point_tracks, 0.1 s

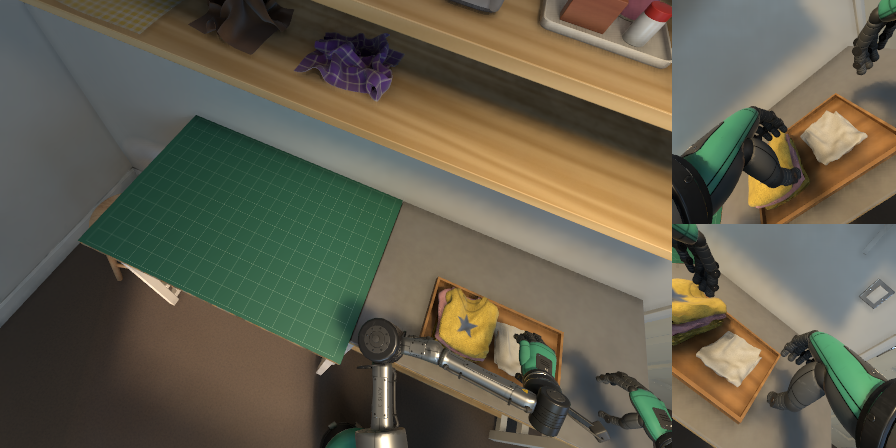R 642 415 792, -17 27 95, 24 -92 30, 61, tips 15 9 124, 21 85 125, 4 85 125, -13 85 121, -28 88 109. L 462 336 806, 5 38 93, -52 80 -30, 61, tips 15 -9 124, 21 -85 125, 4 -85 125, -13 -86 122, -28 -88 109. Base. Camera 1007, 12 -48 -87
0: (658.2, 409.7, 0.678)
1: (603.2, 414.9, 0.779)
2: (603.1, 378.3, 0.804)
3: (0.015, 0.009, 0.124)
4: (0.021, 0.085, 0.125)
5: (0.004, 0.085, 0.125)
6: (-0.013, 0.085, 0.121)
7: (-0.028, 0.088, 0.109)
10: (552.0, 361.1, 0.695)
11: (518.5, 376.1, 0.794)
12: (530.1, 345.5, 0.818)
13: (0.015, -0.009, 0.124)
14: (0.021, -0.085, 0.125)
15: (0.004, -0.085, 0.125)
16: (-0.013, -0.086, 0.122)
17: (-0.028, -0.088, 0.109)
base: (0.000, 0.000, 0.000)

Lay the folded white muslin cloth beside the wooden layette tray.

0: (665.0, 404.0, 0.672)
1: (610.1, 413.4, 0.770)
2: (609.4, 375.0, 0.799)
3: (0.015, 0.007, 0.124)
4: (0.021, 0.087, 0.125)
5: (0.004, 0.086, 0.125)
6: (-0.013, 0.087, 0.121)
7: (-0.028, 0.089, 0.109)
10: (552.3, 353.8, 0.691)
11: (517.7, 372.0, 0.787)
12: (529.0, 339.8, 0.815)
13: (0.015, -0.007, 0.124)
14: (0.021, -0.086, 0.125)
15: (0.004, -0.087, 0.125)
16: (-0.013, -0.087, 0.122)
